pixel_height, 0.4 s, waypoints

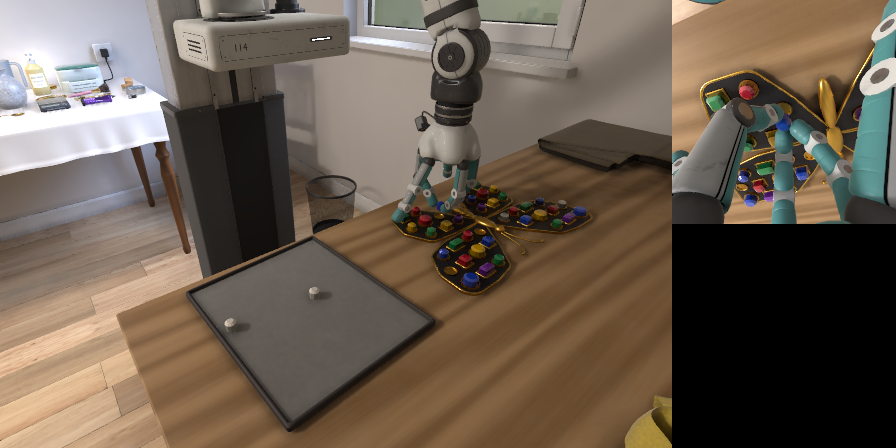R 186 345 646, 0 100 0, 81 0 -59, 12, tips 0 -15 147, 107 -35 135, 8 11 147, -8 11 147, -106 -34 136. Camera 385, -1 52 86, 100 2 0

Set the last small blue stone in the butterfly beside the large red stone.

R440204033500500500496t500501500i503499497m499500500r501498499l496499496
